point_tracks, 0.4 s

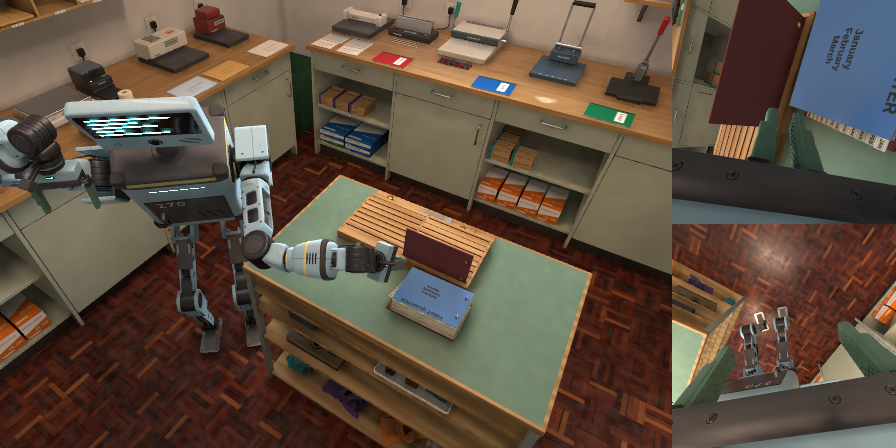R -670 -46 1113, 0 72 69, -99 11 -11, 110. L 201 122 1351, 67 11 73, -28 96 10, 14. Base. Camera 1166, 0 -72 -69
0: (49.7, 166.3, 1.030)
1: (97.9, 202.1, 1.120)
2: (43.9, 207.4, 1.106)
10: (376.6, 260.5, 1.263)
11: (398.5, 267.8, 1.353)
12: (401.7, 257.3, 1.349)
base: (0.000, 0.000, 0.000)

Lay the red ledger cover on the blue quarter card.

0: (49.8, 166.3, 1.031)
1: (98.0, 202.1, 1.120)
2: (44.0, 207.4, 1.106)
10: (387.8, 233.5, 1.278)
11: (406.0, 252.5, 1.360)
12: (409.8, 242.4, 1.365)
